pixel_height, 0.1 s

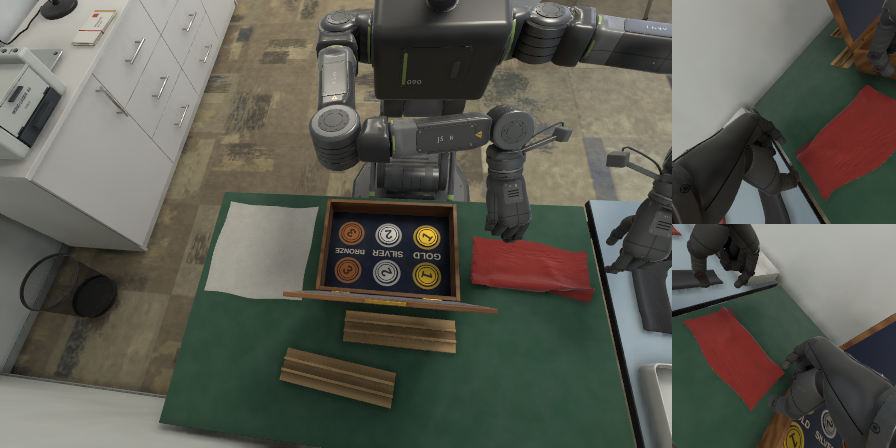R 275 700 317, 0 100 0, 15 0 -99, 28, tips 15 16 124, 15 76 125, 6 43 75, -10 41 66, -22 39 60. L 468 700 243, 0 100 0, 36 0 93, 29, tips 15 -17 124, 15 -77 125, 6 -44 75, -10 -40 66, -21 -39 60. Base. Camera 835, -10 89 43, 99 11 0

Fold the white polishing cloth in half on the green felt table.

R502225134t500499500i500500500m499500500r500500500l500500500 L611254133500500500501t500500500i500500500m500500500r500500500l501500500 B498491500
